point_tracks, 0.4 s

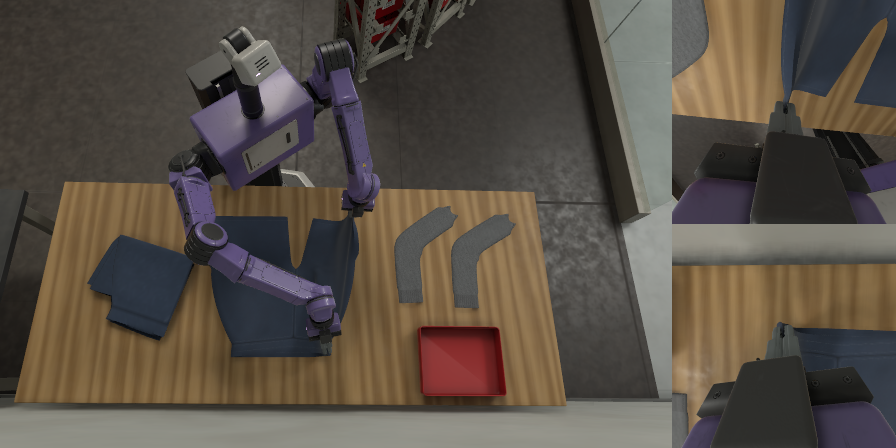R -28 373 1319, 8 79 61, -98 18 -10, 4. L 57 -38 1406, -9 33 94, -100 -5 -8, 4. Base. Camera 2274, 4 -33 -94
0: (321.7, 320.6, 1.246)
1: (329.7, 345.8, 1.320)
2: (321.8, 347.5, 1.318)
10: (357.9, 197.0, 1.293)
11: (348.9, 211.1, 1.405)
12: (356.4, 211.5, 1.406)
base: (0.000, 0.000, 0.000)

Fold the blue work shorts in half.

0: (310.2, 319.8, 1.217)
1: (317.3, 345.8, 1.292)
2: (309.7, 346.9, 1.290)
10: (339.9, 190.2, 1.239)
11: (330.2, 205.5, 1.349)
12: (336.6, 205.8, 1.352)
